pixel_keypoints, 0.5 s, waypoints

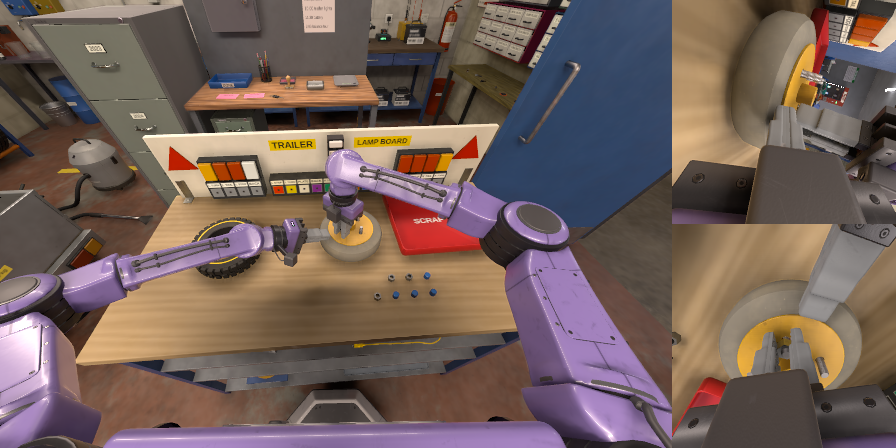R 17 19 637, 0 67 74, -77 -47 42, 16. L -34 30 647, 85 -4 53, 33 -73 -59, 0. Base. Head -1 48. Camera 568, 0 -67 -74

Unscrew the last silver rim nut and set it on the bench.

R509444433510498447504493438 L447520507489513508486520507 B500500500
